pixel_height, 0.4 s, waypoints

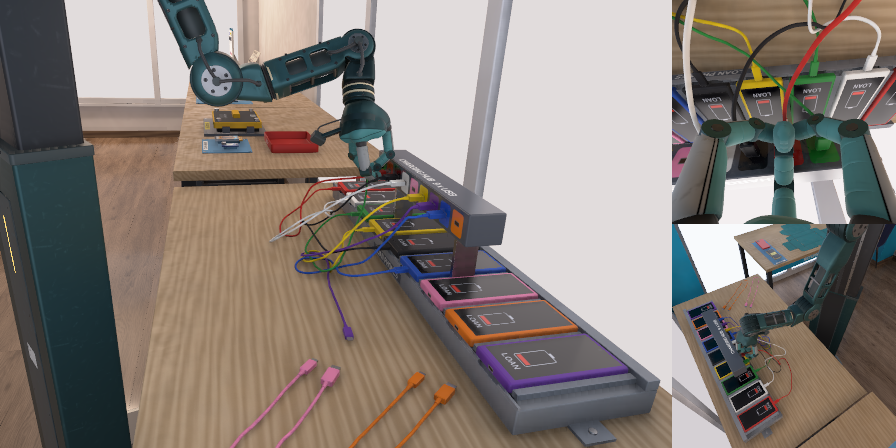R 98 275 976, 34 93 14, 30 -24 92, 17, tips 0 -12 135, 15 8 137, 19 -11 117. Base. Camera 412, 2 36 93, 100 -4 0

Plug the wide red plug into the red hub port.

R383176139501500499501t500522481i468482467m500500501 B500500500
